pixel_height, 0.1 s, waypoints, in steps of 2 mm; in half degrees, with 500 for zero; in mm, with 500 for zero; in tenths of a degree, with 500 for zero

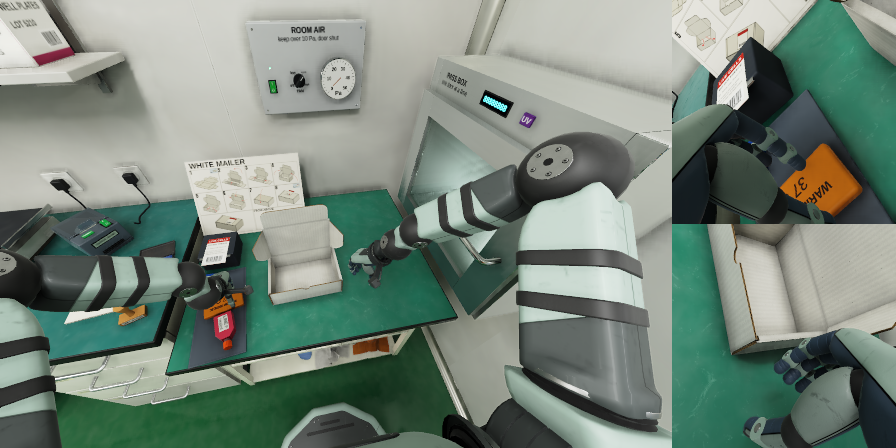R 79 579 352, 13 99 -11, -72 17 67, 44, tips 13 11 104, 17 68 105, 3 68 105, -11 69 102. L -322 639 331, 0 100 0, 41 0 -91, 48, tips 12 3 105, 17 -43 105, 4 -72 105, -10 -71 102. Base. Camera 1492, 0 72 70, 100 0 0

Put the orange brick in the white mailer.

R362275456499500500501t500499500i500500500m500500500r500500500 L230291427501501500497t500497500i500501501m500504500r500504500 B500500500
